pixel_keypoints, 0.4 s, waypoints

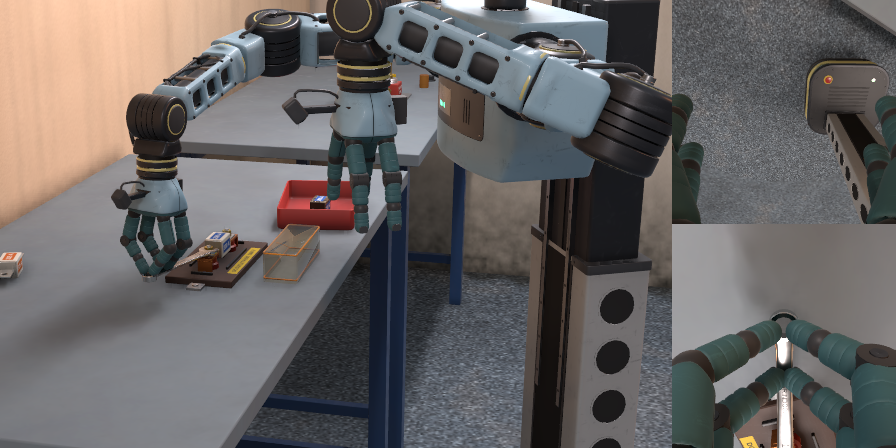R -267 60 1672, -4 97 23, -86 -15 48, 2, tips 18 -9 129, 19 9 129, -19 6 130, -19 -6 130. L 31 -23 1281, 0 95 30, -24 -29 93, 112, tips 19 66 131, 19 -66 131, -19 -66 131, -19 66 131. Base. Camera 1466, 0 -95 -30

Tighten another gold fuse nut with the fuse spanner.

R301434516303551517298547518t500525484i500463471m500464471r500537469 L525314500511446500541493500 B500500500
